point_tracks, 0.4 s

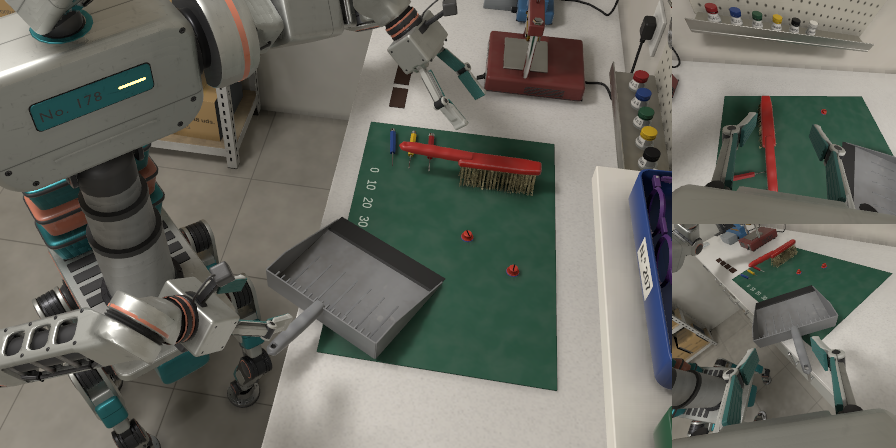R -119 121 1137, 49 -2 87, 73 55 -40, 89. L 243 -220 1367, 64 71 28, -45 65 -62, 90. Camera 1084, 0 -66 -75
0: (207.7, 311.9, 1.032)
1: (233.5, 281.4, 1.159)
2: (282.8, 323.5, 1.115)
10: (426.8, 53.8, 1.334)
11: (456.1, 120.8, 1.334)
12: (476.2, 88.3, 1.401)

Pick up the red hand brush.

0: (234.4, 328.5, 1.051)
1: (255.4, 300.0, 1.178)
2: (306.1, 336.0, 1.134)
10: (424.1, 83.5, 1.363)
11: (457.6, 145.5, 1.383)
12: (464.7, 109.9, 1.452)
